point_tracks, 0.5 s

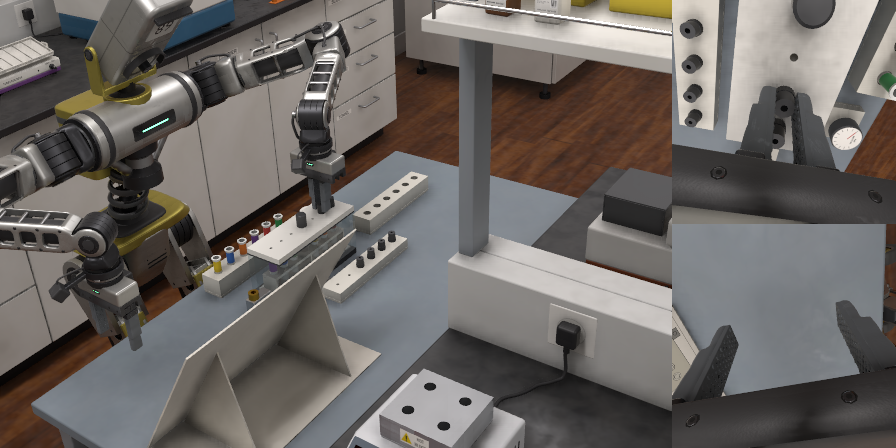R -388 196 1587, 6 86 51, -79 -27 55, 80. L -32 -43 1904, 7 86 51, -79 -26 55, 15. Base. Camera 1071, -7 -86 -51
0: (104.8, 277.3, 1.526)
1: (136.8, 342.4, 1.560)
2: (99.9, 323.6, 1.615)
10: (315.7, 152.8, 1.843)
11: (313.9, 201.1, 1.914)
12: (326.6, 205.1, 1.895)
base: (0.000, 0.000, 0.000)

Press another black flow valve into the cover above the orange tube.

0: (105.3, 277.5, 1.526)
1: (137.2, 342.7, 1.559)
2: (100.1, 323.7, 1.615)
10: (315.8, 153.2, 1.844)
11: (311.7, 200.8, 1.918)
12: (328.8, 206.3, 1.892)
